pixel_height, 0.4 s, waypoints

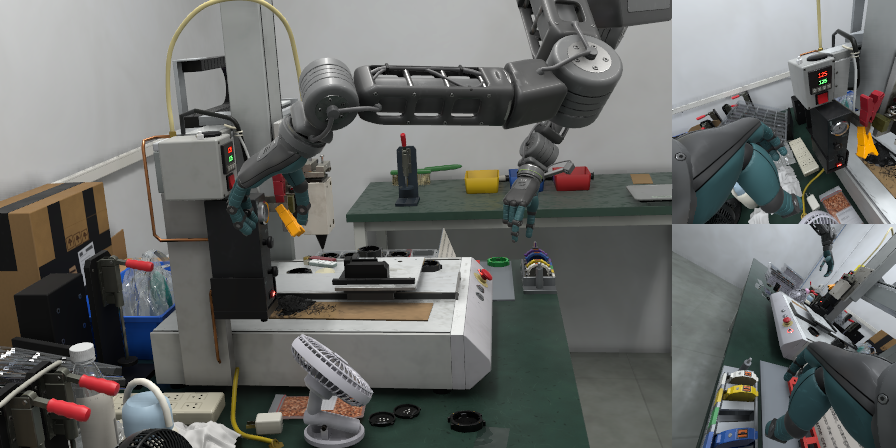R 411 514 1855, -9 99 -8, -61 -12 -78, 41, tips 15 8 124, 15 85 125, 7 43 74, -10 40 66. L -106 261 1130, 5 94 33, 99 0 -16, 60, tips 15 -9 125, 21 -84 125, 5 -84 125, -13 -85 122. Base. Camera 629, -2 24 97, 100 7 0

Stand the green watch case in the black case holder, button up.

R509228114481553484500t500500500i500500500m500500500r500500500 L275216367500500500501t500500500i500500500m500500500r500500500 B500500500
